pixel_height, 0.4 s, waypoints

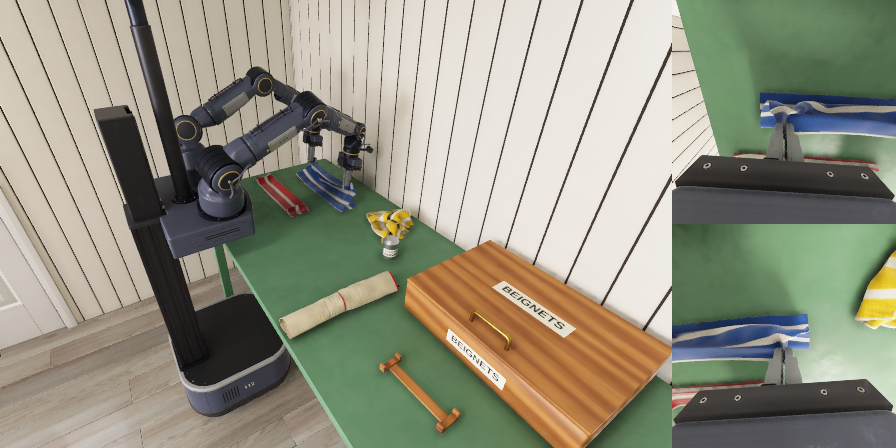R 38 693 1380, -15 99 -9, 53 0 -85, 3. L -127 691 1643, -14 99 -9, 53 0 -85, 3. Base. Camera 794, 0 55 84, 100 1 0

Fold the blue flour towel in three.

R345182102500500500501 L310157102500500500501 B500500500
